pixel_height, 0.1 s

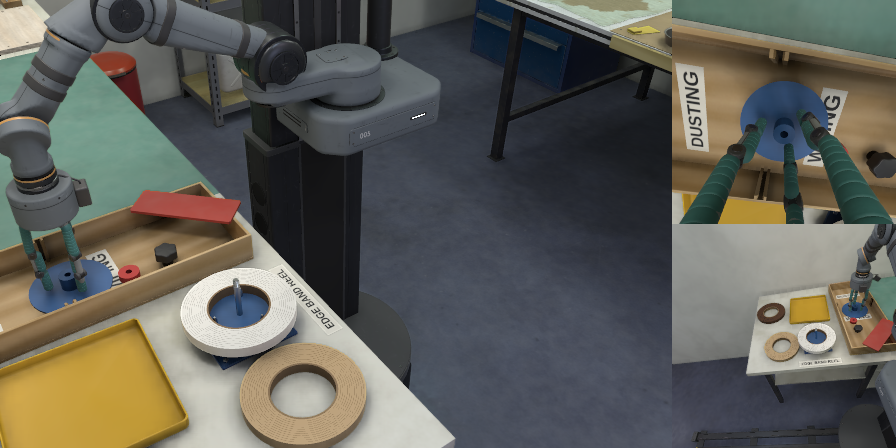R -476 803 898, 0 100 -1, 7 1 100, 55. Base. Camera 833, 0 61 80, 100 0 0

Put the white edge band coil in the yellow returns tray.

R066274036
